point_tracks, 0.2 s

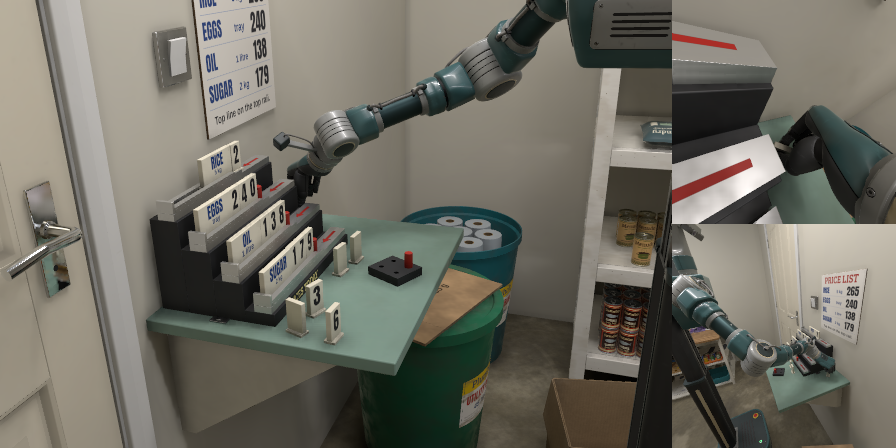R -88 -31 1400, -18 92 35, -38 -39 84, 0, tips 15 32 125, 17 50 125, 6 44 71, -10 40 63, -21 40 57. Base. Camera 1331, -4 -93 -37
0: (302.6, 154.2, 1.359)
1: (294.8, 210.2, 1.392)
2: (291.7, 206.7, 1.409)
3: (0.015, 0.032, 0.125)
4: (0.017, 0.050, 0.125)
5: (0.006, 0.044, 0.071)
6: (-0.010, 0.040, 0.063)
7: (-0.021, 0.040, 0.057)
base: (0.000, 0.000, 0.000)

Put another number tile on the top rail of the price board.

0: (302.1, 150.0, 1.355)
1: (294.4, 206.2, 1.388)
2: (291.2, 202.7, 1.405)
3: (0.016, 0.046, 0.121)
4: (0.019, 0.042, 0.122)
5: (0.006, 0.044, 0.068)
6: (-0.010, 0.040, 0.061)
7: (-0.021, 0.040, 0.055)
